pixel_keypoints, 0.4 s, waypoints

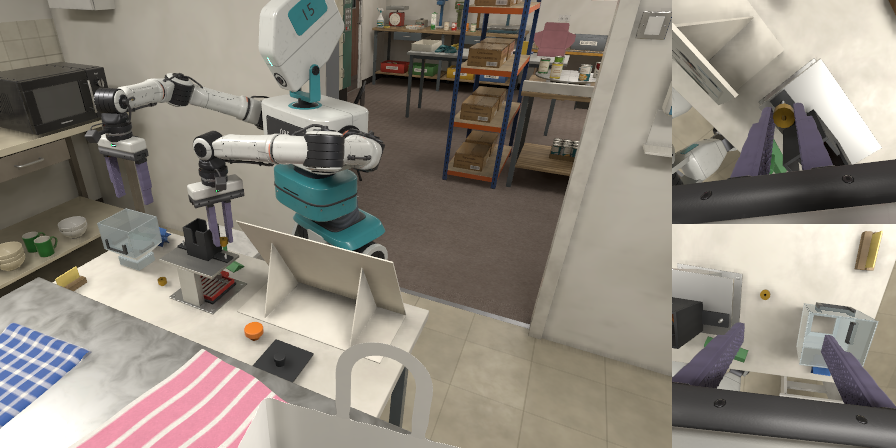R -555 -78 1241, 0 88 48, -90 -21 39, 95. L -300 40 1200, 0 88 48, -83 27 -48, 24. Base. Camera 810, 0 -88 -48

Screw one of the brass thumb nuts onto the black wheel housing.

R289395500 L382465506384527510391523500 B500500501
